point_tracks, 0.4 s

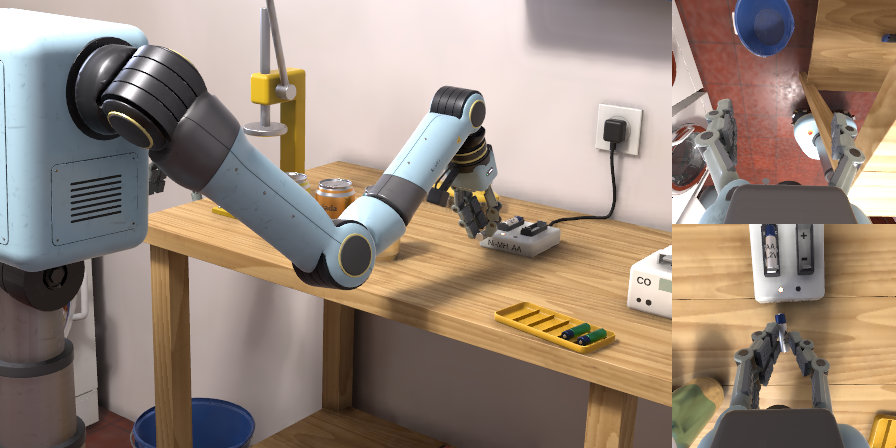R 240 7 1817, 25 77 58, 79 19 -59, 12. L -321 -49 2245, -2 95 30, 78 20 -60, 104. Camera 595, 2 -96 -30
0: (469.8, 167.9, 1.748)
1: (474.5, 225.4, 1.827)
2: (491.7, 229.2, 1.808)
10: (173.5, 139.9, 2.210)
11: (196.6, 204.3, 2.208)
12: (154.0, 192.7, 2.282)

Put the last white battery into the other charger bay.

0: (503.9, 149.6, 1.790)
1: (509.3, 209.0, 1.863)
2: (523.8, 212.2, 1.845)
10: (173.6, 140.1, 2.210)
11: (196.7, 204.4, 2.208)
12: (154.1, 192.8, 2.283)
